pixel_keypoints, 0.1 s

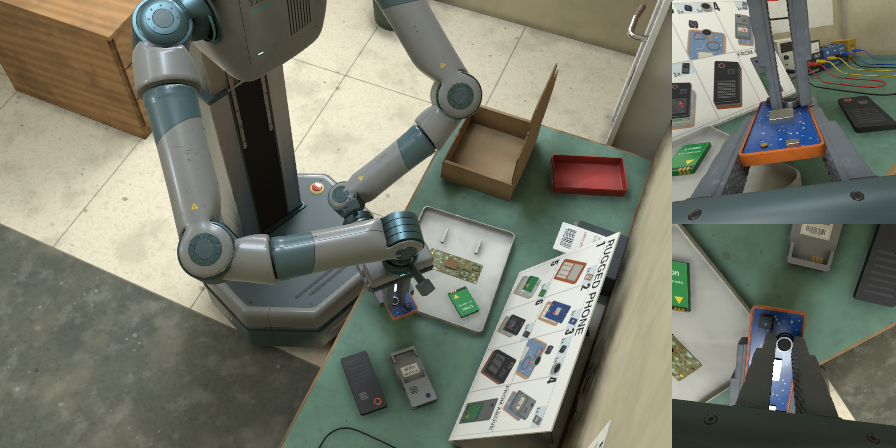R 120 153 1508, 2 52 86, -92 34 -18, 18. L 124 150 1542, 39 79 -48, -92 34 -18, 57. Camera 1428, -4 -56 -83

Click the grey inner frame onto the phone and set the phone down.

R560569501568603501546616500 L534536500542613500572595499
